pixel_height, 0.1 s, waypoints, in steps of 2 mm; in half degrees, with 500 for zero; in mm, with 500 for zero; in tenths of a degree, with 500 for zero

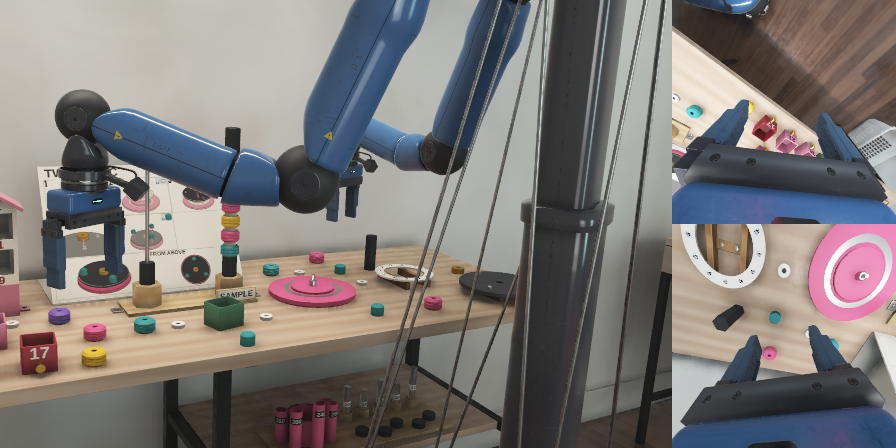R 33 356 1772, 0 100 0, -59 0 -81, 67. L -346 313 1034, 0 100 0, -51 0 -86, 94. Base. Camera 1273, 1 21 98, 100 -6 0

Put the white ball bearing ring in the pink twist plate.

R375242430500514499477 L085271480 B500500500
